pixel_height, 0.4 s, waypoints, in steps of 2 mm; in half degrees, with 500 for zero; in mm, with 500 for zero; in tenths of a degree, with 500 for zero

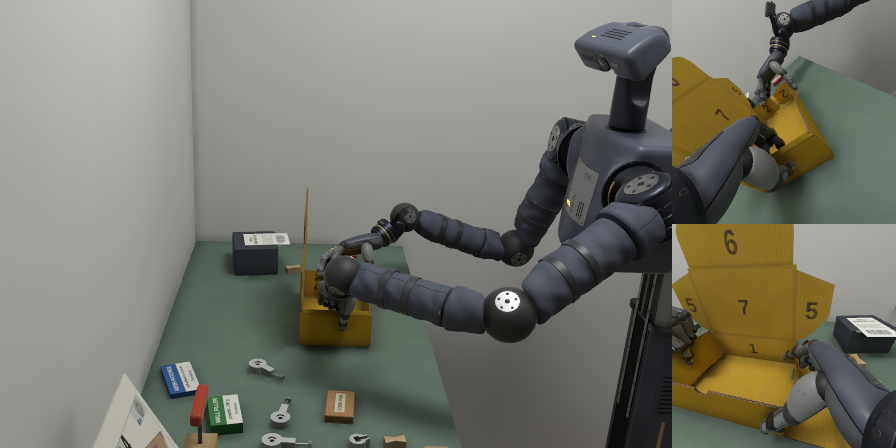R 58 769 1688, -20 74 -65, -98 -18 9, 96, tips 15 -9 124, 21 100 126, 10 107 125, -16 102 121, -28 98 106. L 44 769 1471, -3 98 20, 4 20 -98, 3, tips 16 -35 122, 17 -61 124, 6 -45 62, -10 -43 56, -22 -42 51. Base. Camera 1678, 1 35 94, 100 -4 0

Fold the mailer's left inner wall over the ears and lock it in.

R346279453499500498499t500502500i500500500m494498500r503496501l500500500 L340321454531500500497t504475489i504527487m500499501r500500500l500500500
